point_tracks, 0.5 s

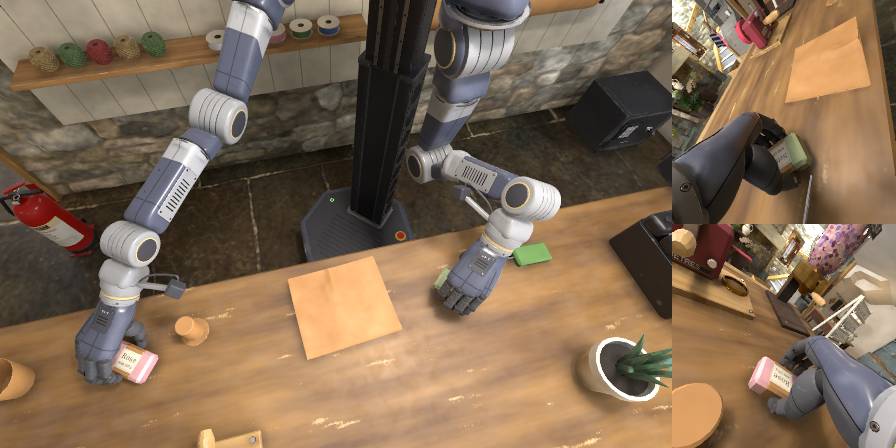R -393 258 638, -10 71 69, -33 63 -70, 51, tips 14 12 124, 21 77 125, 4 78 125, -13 77 122, -28 74 109. L 240 130 703, 1 49 87, 63 -68 38, 49, tips 16 -13 124, 21 -76 125, 4 -76 126, -13 -76 122, -28 -86 109. Camera 1608, 0 -48 -87
0: (102.3, 327.9, 0.554)
1: (140.1, 343.1, 0.662)
2: (111.2, 377.6, 0.613)
3: (0.014, 0.012, 0.124)
4: (0.021, 0.077, 0.125)
5: (0.004, 0.078, 0.125)
6: (-0.013, 0.077, 0.122)
7: (-0.028, 0.074, 0.109)
10: (470.2, 263.1, 0.598)
11: (458.7, 273.2, 0.716)
12: (442.1, 297.9, 0.690)
13: (0.016, -0.013, 0.124)
14: (0.021, -0.076, 0.125)
15: (0.004, -0.076, 0.126)
16: (-0.013, -0.076, 0.122)
17: (-0.028, -0.086, 0.109)

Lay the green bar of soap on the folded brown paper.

0: (102.3, 327.8, 0.555)
1: (137.2, 346.5, 0.657)
2: (114.4, 373.7, 0.618)
3: (0.015, 0.040, 0.118)
4: (0.021, 0.062, 0.123)
5: (0.004, 0.068, 0.123)
6: (-0.012, 0.073, 0.121)
7: (-0.028, 0.073, 0.109)
10: (438.9, 257.7, 0.562)
11: (427.2, 270.4, 0.679)
12: (419.2, 294.4, 0.655)
13: (0.015, -0.037, 0.120)
14: (0.021, -0.063, 0.123)
15: (0.004, -0.069, 0.124)
16: (-0.012, -0.073, 0.122)
17: (-0.028, -0.084, 0.109)
